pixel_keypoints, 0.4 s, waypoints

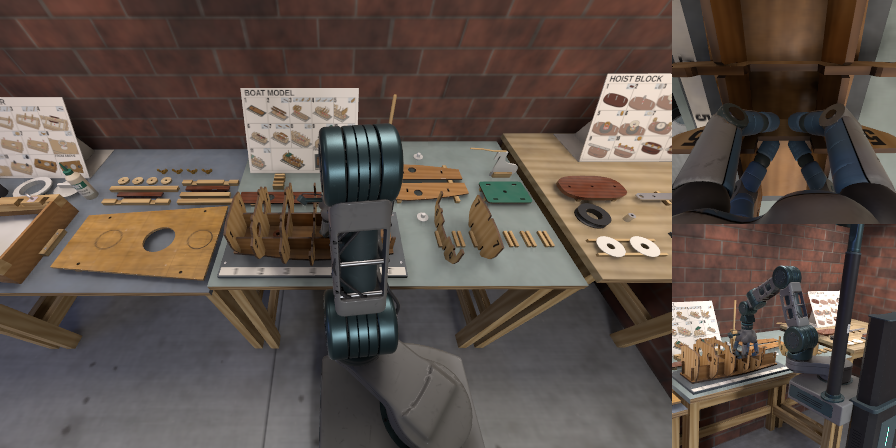R 8 18 814, 1 62 79, 71 -56 43, 22, tips 0 -20 156, 20 0 156, 0 21 156, -21 0 156. Base. Head 0 52. Camera 664, 0 -62 -78

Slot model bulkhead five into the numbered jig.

R511446440507495449514486445t500502499i496500498m500495498r505500498 B500500500
